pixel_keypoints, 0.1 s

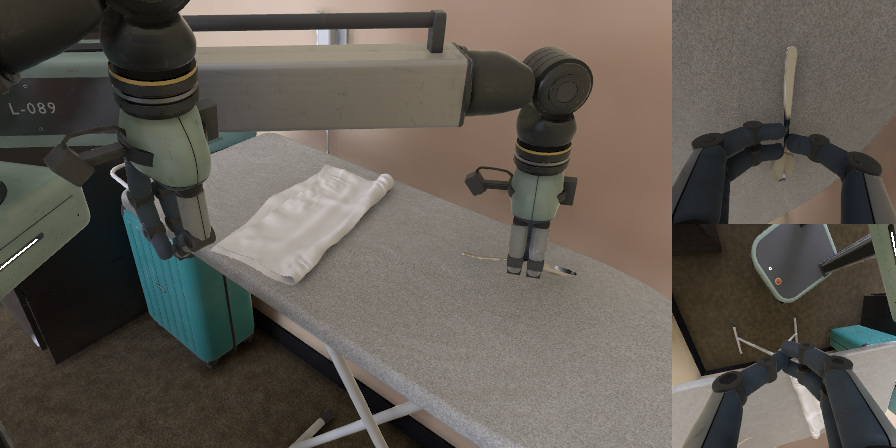R -146 18 468, -11 74 66, -70 -53 48, 0, tips 0 -4 144, 12 5 146, -12 4 146. L 249 54 667, 8 84 54, 38 -53 76, 0, tips 0 11 129, 12 -7 130, -12 -7 130. Camera 1338, 0 -83 -56

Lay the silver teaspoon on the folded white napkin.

R327361500t500501500i500500500m500498500 L699429492687545490687556495t500498499i500501499m500501499
